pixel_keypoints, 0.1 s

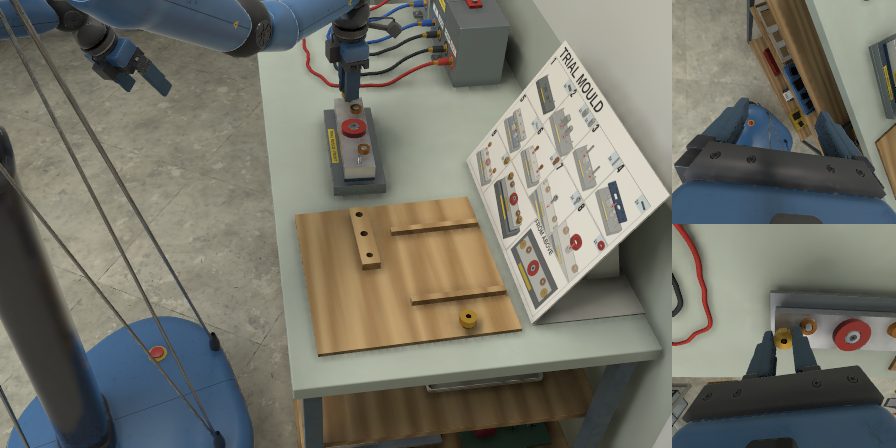R 26 -275 1552, 0 72 69, 32 66 -68, 26. L -377 -275 1503, 42 44 79, 83 18 -53, 94. Base. Camera 968, 0 -72 -69

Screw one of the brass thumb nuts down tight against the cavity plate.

R513220500512294495511301506 L271235500 B500500500
